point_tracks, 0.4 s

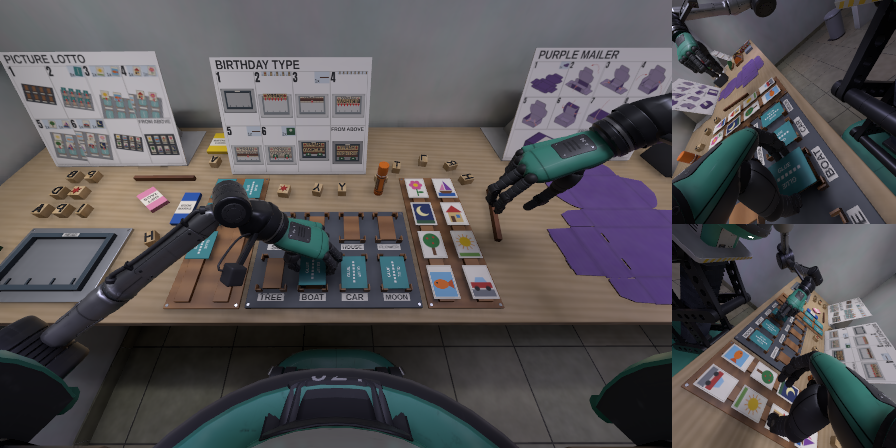R 334 -36 420, 0 56 83, -100 0 0, 44, tips 15 17 124, 24 76 125, 6 77 125, -10 40 67, -21 39 59. L -48 93 479, 0 57 82, -100 0 0, 52, tips 15 -12 124, 23 -79 126, 6 -79 125, -10 -41 59, -22 -41 53. Base. Head 0 48. Camera 493, 0 -57 -82
0: (568.4, 150.4, 0.320)
1: (530.5, 203.7, 0.419)
2: (496.0, 203.6, 0.420)
3: (0.015, 0.017, 0.124)
4: (0.024, 0.076, 0.125)
5: (0.006, 0.077, 0.125)
6: (-0.010, 0.040, 0.067)
7: (-0.021, 0.039, 0.059)
10: (306.5, 237.2, 0.381)
11: (295.6, 266.6, 0.479)
12: (329.4, 266.5, 0.479)
13: (0.015, -0.012, 0.124)
14: (0.023, -0.079, 0.126)
15: (0.006, -0.079, 0.125)
16: (-0.010, -0.041, 0.059)
17: (-0.022, -0.041, 0.053)
base: (0.000, 0.000, 0.000)
head: (0.001, 0.846)

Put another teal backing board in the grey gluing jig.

0: (568.2, 150.4, 0.320)
1: (530.4, 203.7, 0.420)
2: (495.9, 203.6, 0.420)
3: (0.015, 0.018, 0.125)
6: (-0.010, 0.041, 0.066)
10: (306.5, 238.6, 0.385)
11: (299.3, 267.4, 0.483)
12: (326.0, 267.3, 0.483)
13: (0.015, -0.018, 0.125)
14: (0.023, -0.076, 0.125)
15: (0.006, -0.075, 0.124)
17: (-0.021, -0.041, 0.053)
head: (0.001, 0.844)
